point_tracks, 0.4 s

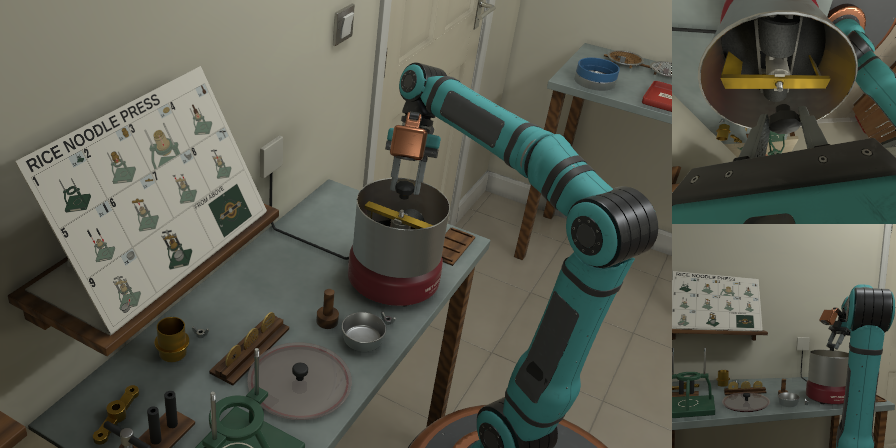R 151 -80 1742, -17 98 10, 97 18 -16, 40. Camera 1189, 6 -81 -58
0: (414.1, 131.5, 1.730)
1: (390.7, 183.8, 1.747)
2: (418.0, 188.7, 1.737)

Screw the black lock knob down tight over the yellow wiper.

0: (413.4, 136.2, 1.737)
1: (399.0, 189.8, 1.751)
2: (408.4, 191.5, 1.747)
